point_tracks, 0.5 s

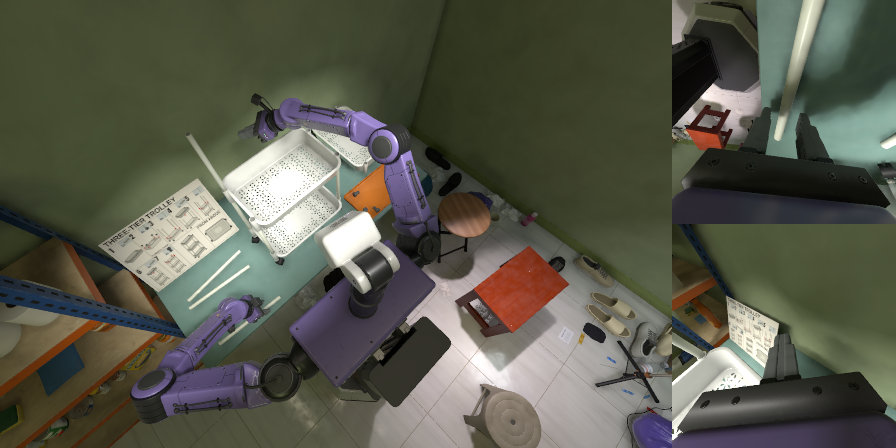R -315 -304 1022, -88 17 44, 4 -90 43, 0. L -291 336 1209, 28 21 93, -63 -69 35, 36. Base. Camera 1259, -2 -44 -90
0: (270.0, 122.3, 0.969)
1: (241.8, 136.0, 1.018)
2: (242.8, 131.5, 1.026)
10: (245.8, 308.0, 1.097)
11: (258.7, 301.0, 1.219)
12: (266.4, 312.1, 1.199)
base: (0.000, 0.000, 0.000)

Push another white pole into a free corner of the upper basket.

0: (270.0, 122.3, 0.969)
1: (241.8, 136.0, 1.017)
2: (242.8, 131.4, 1.026)
10: (248.7, 307.9, 1.114)
11: (261.1, 300.9, 1.236)
12: (268.8, 311.9, 1.216)
